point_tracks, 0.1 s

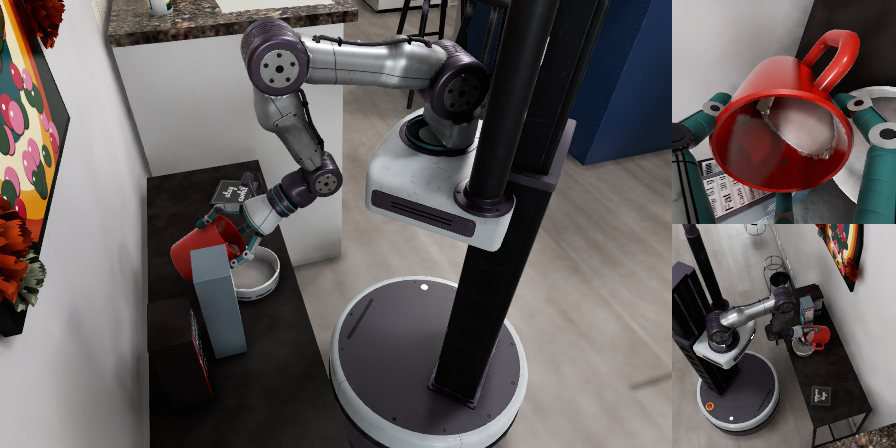R -213 34 889, -82 54 17, 55 66 51, 84, tips 0 -51 123, 42 24 123, -41 24 123. Camera 728, 0 -75 -67
0: (271.9, 206.0, 0.868)
1: (201.1, 222.9, 0.862)
2: (238.6, 258.8, 0.915)
3: (0.000, -0.051, 0.123)
4: (0.042, 0.024, 0.123)
5: (-0.041, 0.024, 0.123)

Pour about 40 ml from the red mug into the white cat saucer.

0: (274.3, 208.0, 0.873)
1: (205.6, 225.1, 0.867)
2: (236.1, 257.3, 0.913)
3: (0.000, -0.013, 0.115)
4: (-0.002, -0.004, 0.105)
5: (0.002, -0.002, 0.105)
